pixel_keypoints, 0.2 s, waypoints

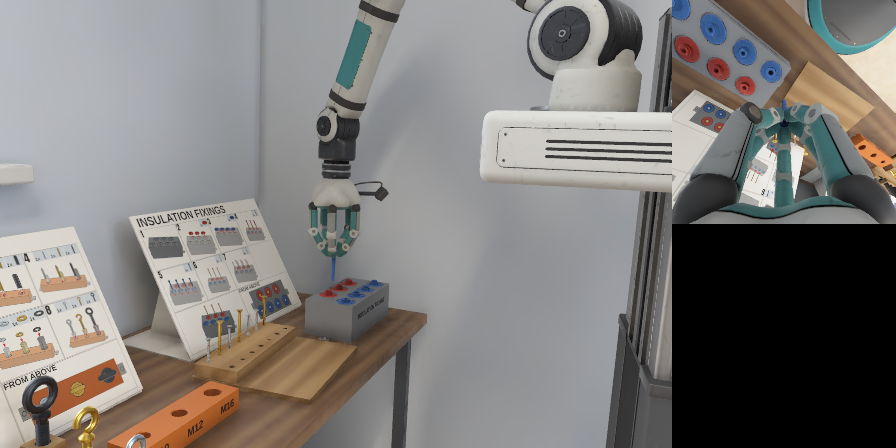R -5 53 1169, -3 99 15, -68 9 -72, 8, tips 0 -13 146, 12 -4 146, 7 10 146, -7 9 146, -11 -4 146. Base. Camera 432, 3 -99 -15

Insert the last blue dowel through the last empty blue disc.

R508451519508533517502536522t500508496i489504494m493490493r506491494l511504494 B500500500
